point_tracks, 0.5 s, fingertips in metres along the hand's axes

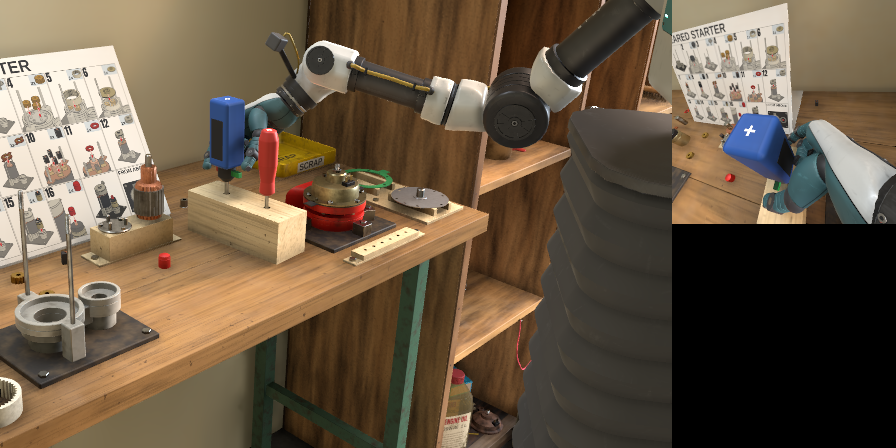R -174 -98 1355, -37 86 -35, -76 -7 64, 51, tips 15 1 124, 15 92 125, 6 43 73, -10 40 64, -22 40 58. Base. Camera 557, 7 -92 -38
0: (256.7, 101.1, 1.397)
1: (241.9, 162.3, 1.332)
2: (211.7, 161.3, 1.378)
3 thumb: (0.015, 0.001, 0.124)
4 index: (0.015, 0.092, 0.125)
5 middle: (0.006, 0.043, 0.073)
6 ring: (-0.010, 0.040, 0.064)
7 little: (-0.022, 0.040, 0.058)
base: (0.000, 0.000, 0.000)

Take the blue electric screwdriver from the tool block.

0: (261.5, 91.4, 1.404)
1: (247.1, 151.8, 1.340)
2: (216.9, 151.1, 1.386)
5 middle: (0.006, 0.044, 0.074)
6 ring: (-0.010, 0.040, 0.065)
7 little: (-0.021, 0.039, 0.059)
